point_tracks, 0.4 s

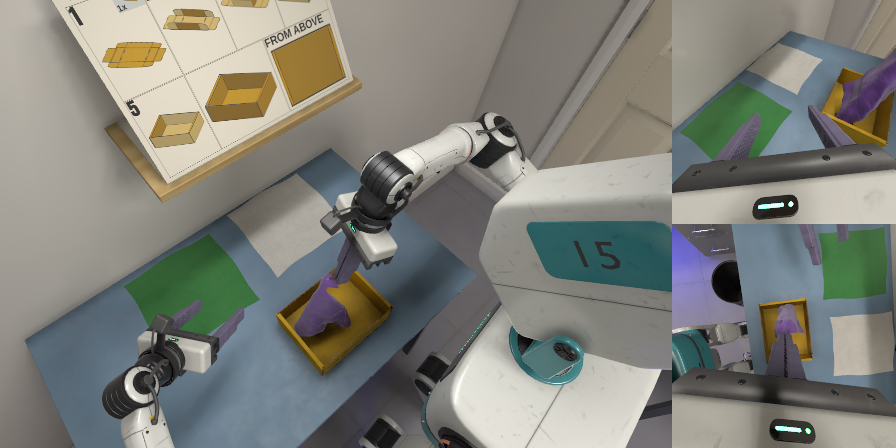R 11 99 777, -24 64 73, -44 -74 51, 1. L -249 183 848, 22 -27 94, 97 12 -20, 89. Base. Camera 969, 2 -54 -84
0: (358.8, 235.6, 0.690)
1: (343.5, 278.9, 0.772)
2: (338.5, 269.9, 0.783)
10: (183.6, 341.0, 0.736)
11: (240.4, 314.5, 0.838)
12: (193.1, 305.8, 0.859)
base: (0.000, 0.000, 0.000)

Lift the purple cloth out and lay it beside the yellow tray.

0: (367.4, 211.8, 0.656)
1: (347.3, 262.7, 0.730)
2: (340.8, 254.2, 0.740)
10: (187.7, 342.0, 0.727)
11: (250.1, 319.1, 0.817)
12: (207.4, 300.4, 0.847)
